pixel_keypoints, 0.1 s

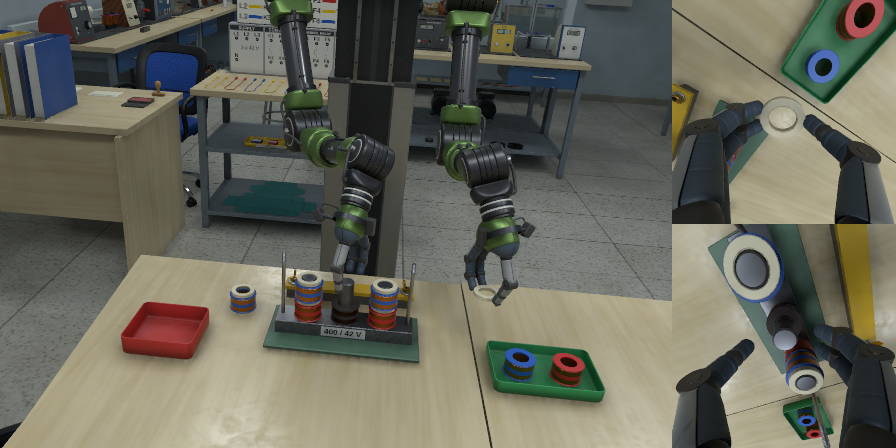R 23 102 1185, -6 90 43, 40 -37 84, 66, tips 0 -42 145, 12 41 147, -12 41 147. L 287 125 1130, -6 90 42, 40 41 -82, 42, tips 0 29 145, 12 -30 146, -12 -30 146. Base. Camera 1491, 5 -91 -42

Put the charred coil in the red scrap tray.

R513531520500626517518593520t500500500i500500500m500500500 L692547505689640510671621499t500491498i500508499m500508499 B500500500
